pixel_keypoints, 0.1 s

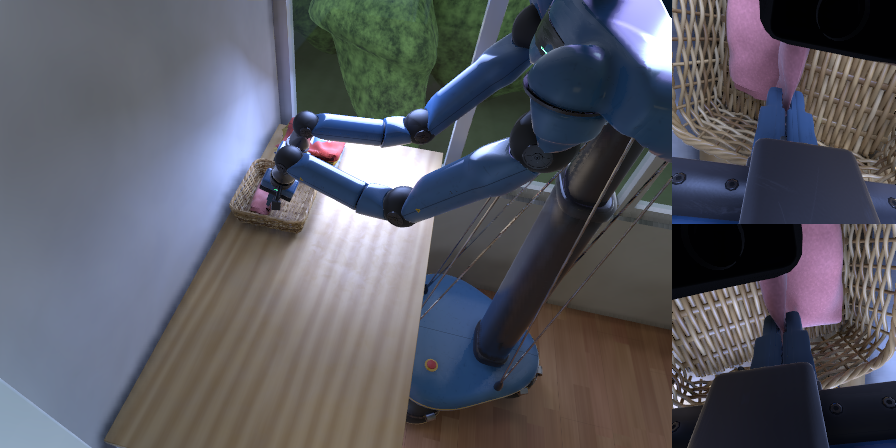R -166 -140 1412, -37 62 69, -90 -41 -13, 6. L -190 -67 1348, -32 44 84, 90 41 13, 5. Base. Camera 1036, 3 -66 -75

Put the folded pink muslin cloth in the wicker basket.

R460396504452439504448436505 L447439505445474505434466505 B500500500
